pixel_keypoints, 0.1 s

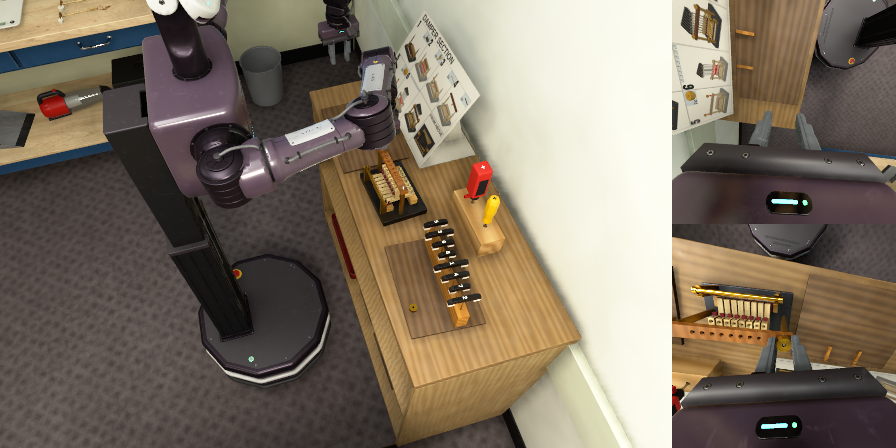R 131 -237 1438, 4 55 84, -50 -71 49, 20. L 12 -502 1491, 4 55 83, -95 29 -15, 33. Base. Camera 1229, -4 -55 -83

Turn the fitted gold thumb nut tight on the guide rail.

R545332500548386497539369502 L501199500495254500511248500 B500500500
